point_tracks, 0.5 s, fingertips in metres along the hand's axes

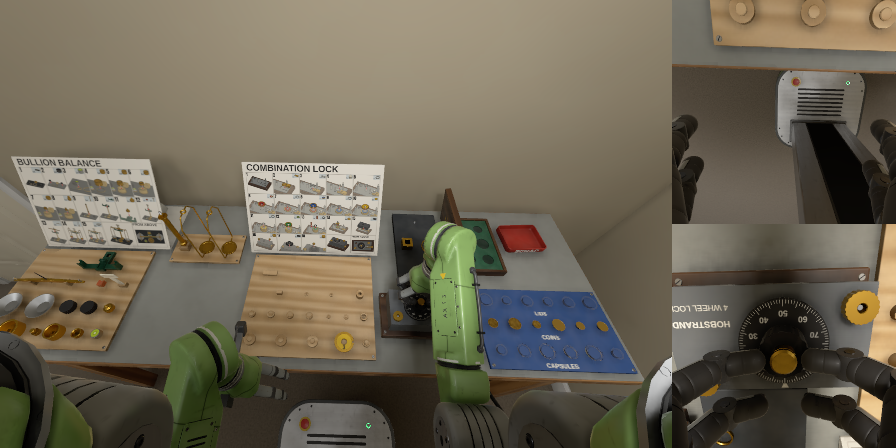R 220 192 731, 1 61 80, -100 -2 3, 23, tips 18 -20 130, 18 20 130, -18 20 131, -18 -20 131. L -183 338 584, 0 61 79, 100 2 -1, 126, tips 18 74 147, 18 -74 147, -18 -74 147, -18 74 147. Base. Camera 789, 0 -61 -79
0: (430.4, 275.0, 0.635)
1: (426.5, 296.0, 0.730)
2: (410.1, 295.5, 0.731)
3 thumb: (0.018, -0.020, 0.130)
4 index: (0.018, 0.020, 0.130)
5 middle: (-0.018, 0.020, 0.131)
6 ring: (-0.018, -0.020, 0.131)
10: (231.2, 373.2, 0.488)
11: (282.6, 384.5, 0.582)
12: (213.7, 382.5, 0.585)
13 thumb: (0.018, 0.074, 0.147)
14 index: (0.018, -0.074, 0.147)
15 middle: (-0.018, -0.074, 0.147)
16 ring: (-0.018, 0.074, 0.147)
base: (0.000, 0.000, 0.000)

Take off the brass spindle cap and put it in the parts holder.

0: (431.0, 275.1, 0.635)
1: (424.7, 296.1, 0.730)
2: (412.0, 295.7, 0.730)
3 thumb: (0.018, -0.016, 0.131)
4 index: (0.018, 0.014, 0.131)
5 middle: (-0.018, 0.012, 0.131)
6 ring: (-0.018, -0.012, 0.131)
10: (231.4, 372.9, 0.489)
11: (282.8, 384.3, 0.583)
12: (213.8, 382.3, 0.585)
